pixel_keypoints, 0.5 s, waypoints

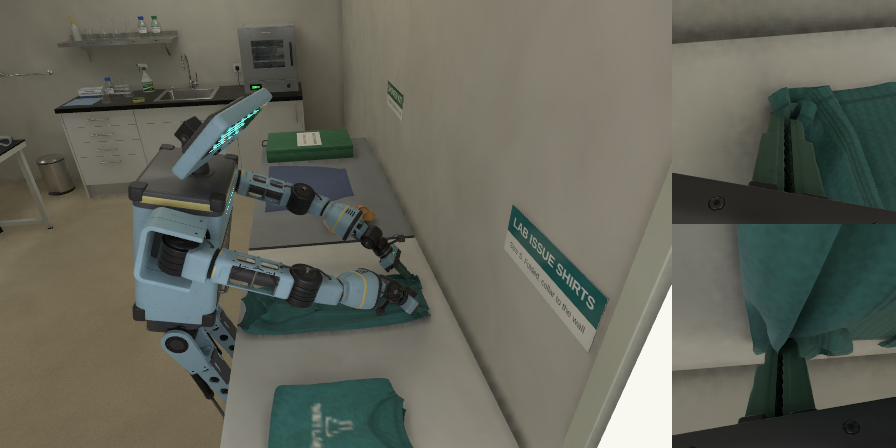R 289 296 1490, 63 45 63, -47 -42 78, 2. L 277 198 1664, 68 71 17, -29 48 -82, 3. Base. Camera 1042, -3 -87 -50

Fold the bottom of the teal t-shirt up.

R563610502582628505580626499 L549544503569577505570575499 B500500500
